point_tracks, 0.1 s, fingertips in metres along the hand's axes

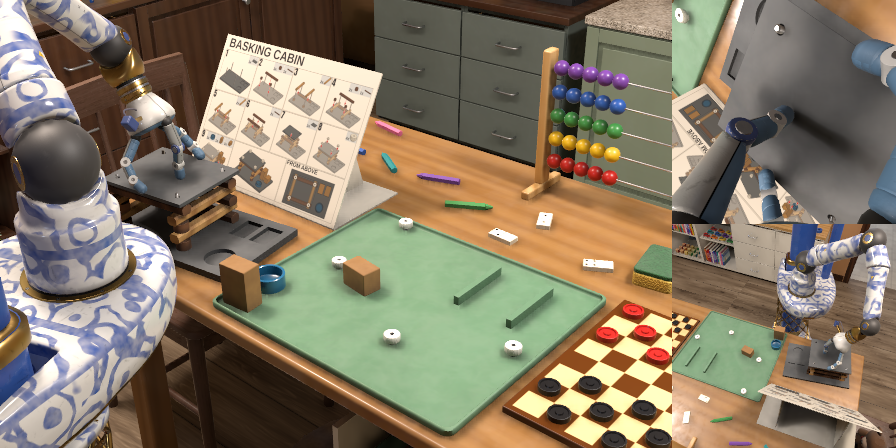R -284 -94 1661, 45 88 18, -69 21 70, 91, tips 0 2 147, 73 18 136, -81 22 136. Base. Camera 840, -4 -87 -48
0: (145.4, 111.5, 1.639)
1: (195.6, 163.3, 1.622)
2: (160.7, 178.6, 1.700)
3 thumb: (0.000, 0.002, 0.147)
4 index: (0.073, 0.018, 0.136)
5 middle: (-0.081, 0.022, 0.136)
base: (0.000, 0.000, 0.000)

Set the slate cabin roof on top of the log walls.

0: (145.7, 112.7, 1.640)
1: (193.3, 165.7, 1.629)
2: (163.0, 178.6, 1.696)
3 thumb: (0.000, 0.001, 0.147)
4 index: (0.000, 0.013, 0.090)
5 middle: (0.000, 0.013, 0.089)
